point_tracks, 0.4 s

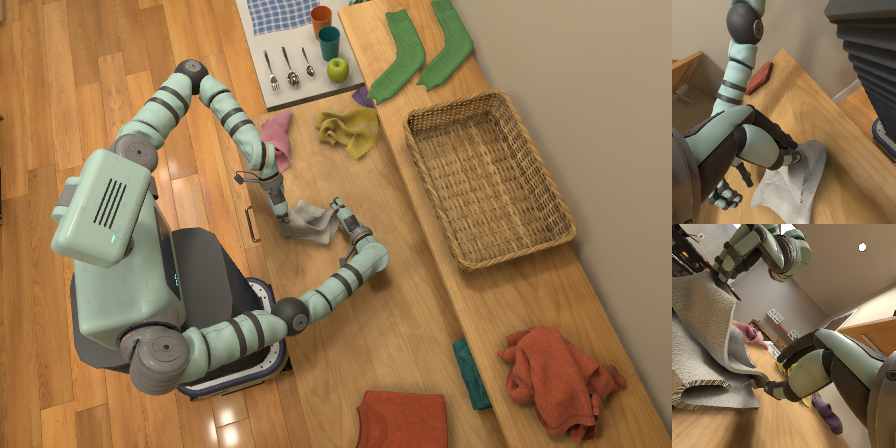R 3 -36 1396, -29 -26 92, -38 -85 -36, 30, tips 13 18 104, 17 61 105, 4 61 106. L -150 -14 1354, 7 45 89, -44 -79 43, 0, tips 14 -27 105, 18 -40 105, 4 -39 105. Base. Camera 2130, -4 -38 -93
0: (349.1, 221.3, 1.285)
1: (339.2, 218.0, 1.405)
2: (332.7, 203.1, 1.386)
3: (0.013, 0.018, 0.104)
4: (0.017, 0.061, 0.105)
5: (0.004, 0.061, 0.106)
10: (273.8, 196.8, 1.247)
11: (280.2, 215.1, 1.358)
12: (283.0, 220.7, 1.350)
13: (0.014, -0.027, 0.105)
14: (0.018, -0.040, 0.105)
15: (0.004, -0.039, 0.105)
base: (0.000, 0.000, 0.000)

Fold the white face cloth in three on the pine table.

0: (348.4, 222.1, 1.289)
1: (338.7, 218.2, 1.408)
2: (332.8, 204.0, 1.391)
3: (0.013, 0.020, 0.104)
4: (0.017, 0.059, 0.105)
5: (0.004, 0.059, 0.105)
10: (273.8, 197.0, 1.246)
11: (280.2, 215.3, 1.358)
12: (283.0, 220.8, 1.349)
13: (0.015, -0.055, 0.093)
14: (0.015, -0.023, 0.096)
15: (0.004, -0.030, 0.100)
